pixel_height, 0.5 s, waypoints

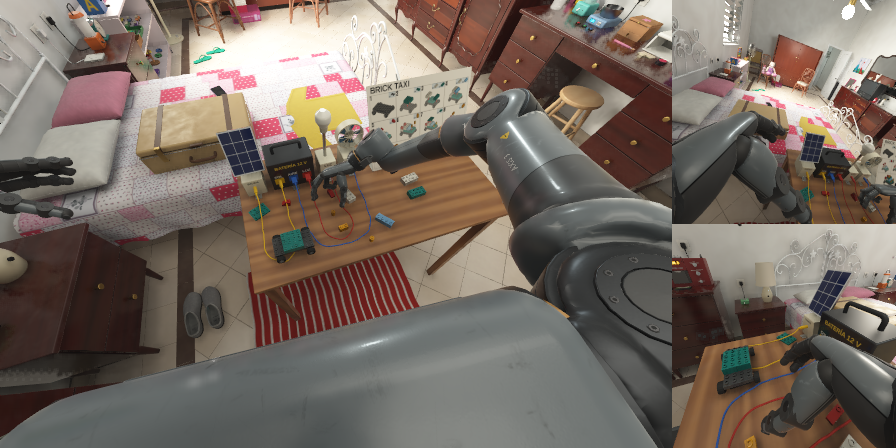R -24 603 442, -18 81 -56, -94 1 33, 76, tips 16 0 124, 28 93 125, 6 93 124, -13 40 67. L -473 312 252, 70 59 40, 51 -1 -86, 96, tips 17 13 122, 29 -106 123, 6 -107 125, -18 -107 121. Camera 707, 0 86 50, 100 0 0

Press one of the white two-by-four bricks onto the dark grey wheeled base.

R350180093524560484501t500501499i500500500m500501501r500500500 L061188395m500500500r500500500
